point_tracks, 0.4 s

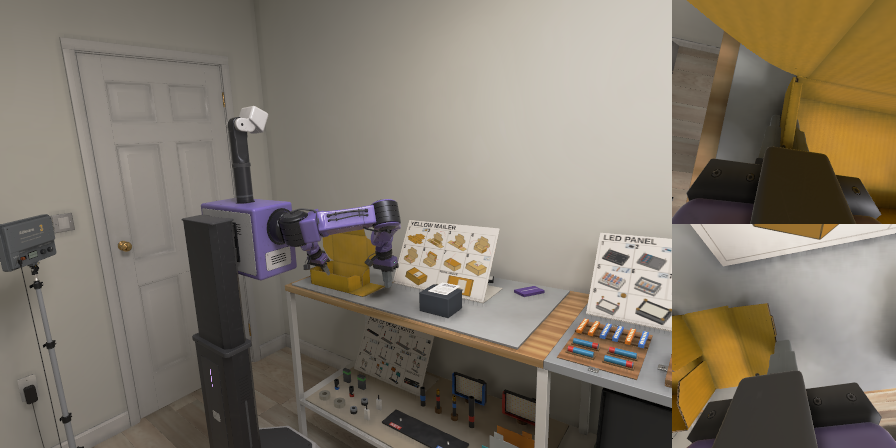R 218 250 1727, 16 94 29, 75 7 -66, 0. L -48 241 1997, 37 77 52, 75 9 -66, 13. Base. Camera 655, -6 -98 -20
0: (383.6, 256.5, 1.692)
1: (385.3, 282.6, 1.733)
2: (389.3, 283.4, 1.720)
10: (315.1, 254.8, 1.935)
11: (327.5, 273.4, 1.987)
12: (322.5, 272.3, 2.008)
base: (0.000, 0.000, 0.000)

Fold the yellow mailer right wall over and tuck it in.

0: (373.2, 250.2, 1.723)
1: (374.9, 275.9, 1.765)
2: (378.8, 276.7, 1.752)
10: (314.8, 255.5, 1.935)
11: (326.9, 273.6, 1.991)
12: (323.2, 272.8, 2.007)
